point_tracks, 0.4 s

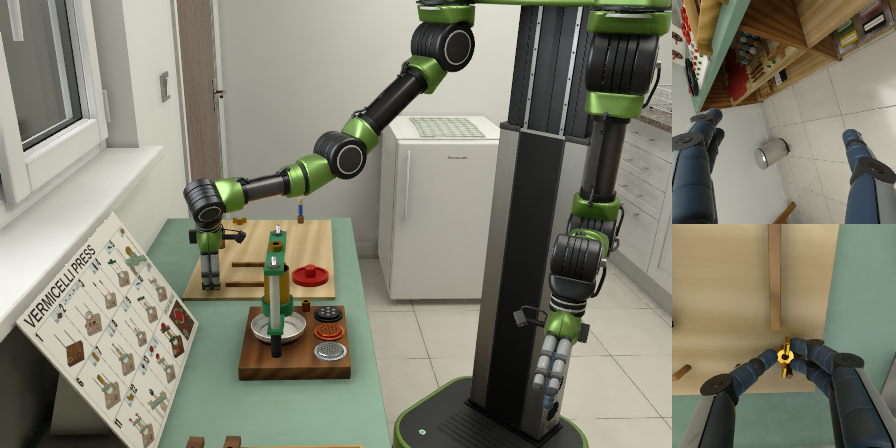R -296 138 1416, 0 95 33, 14 32 -94, 12, tips 0 -15 146, 12 14 147, -12 13 147. L 358 285 996, -34 88 -33, 33 44 84, 126, tips 0 75 145, 12 -74 147, -12 -74 147. Base. Camera 683, 1 -93 -37
0: (208.4, 233.6, 1.377)
1: (212.1, 277.8, 1.430)
2: (211.3, 283.3, 1.401)
3: (0.000, -0.015, 0.146)
4: (0.012, 0.014, 0.147)
5: (-0.012, 0.013, 0.147)
10: (562.1, 325.2, 1.035)
11: (547.7, 399.8, 1.058)
12: (545.5, 382.6, 0.935)
13: (0.000, 0.075, 0.145)
14: (0.012, -0.074, 0.147)
15: (-0.012, -0.074, 0.147)
base: (0.000, 0.000, 0.000)

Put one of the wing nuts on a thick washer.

0: (208.2, 233.7, 1.376)
1: (211.8, 278.9, 1.425)
2: (211.4, 282.4, 1.406)
3: (0.000, -0.003, 0.141)
4: (0.012, 0.004, 0.144)
5: (-0.012, 0.008, 0.144)
10: (562.1, 325.2, 1.035)
11: (547.7, 399.8, 1.058)
12: (545.4, 382.6, 0.935)
